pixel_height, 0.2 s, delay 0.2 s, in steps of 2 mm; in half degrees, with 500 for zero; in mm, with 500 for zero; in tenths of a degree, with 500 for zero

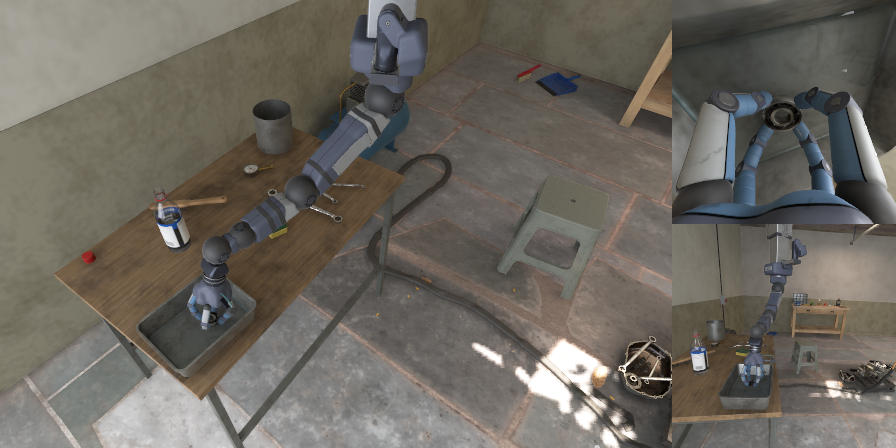R -355 1086 646, -23 95 -20, -97 -21 11, 40, tips 0 -30 146, 27 0 146, 0 27 146, -30 0 146. Base. Camera 1892, 0 73 68, 100 0 0

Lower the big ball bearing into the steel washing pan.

R209317403500500500520t500491501i511500500m500511500r492500501 B500500500
